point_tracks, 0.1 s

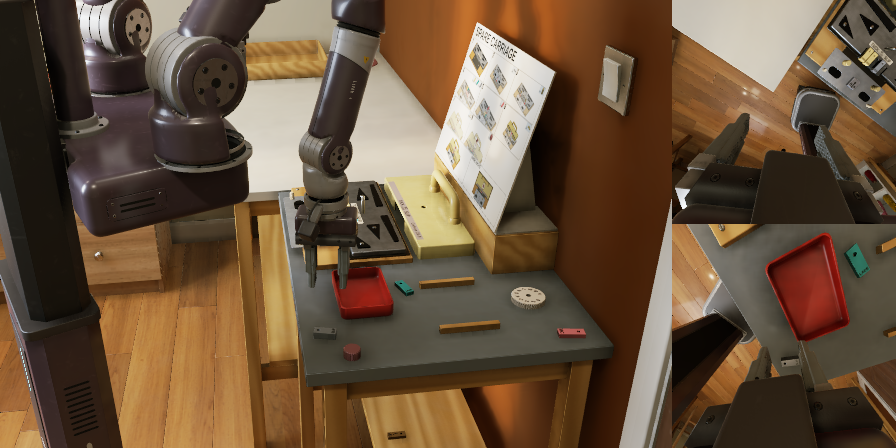R -13 89 1198, 1 89 45, 99 4 -10, 40. L -227 -313 1551, 1 90 44, 52 37 -77, 94. Base. Camera 688, -1 -90 -45
0: (325.7, 211.6, 1.144)
1: (308.6, 276.3, 1.201)
2: (345.1, 278.0, 1.195)
10: (223.7, 18.5, 1.498)
11: (239.4, 82.1, 1.507)
12: (217.6, 70.4, 1.595)
base: (0.000, 0.000, 0.000)

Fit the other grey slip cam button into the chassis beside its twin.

0: (323.1, 225.3, 1.113)
1: (306.4, 291.3, 1.170)
2: (343.7, 293.4, 1.163)
10: (223.8, 18.5, 1.498)
11: (239.5, 82.1, 1.507)
12: (217.7, 70.4, 1.595)
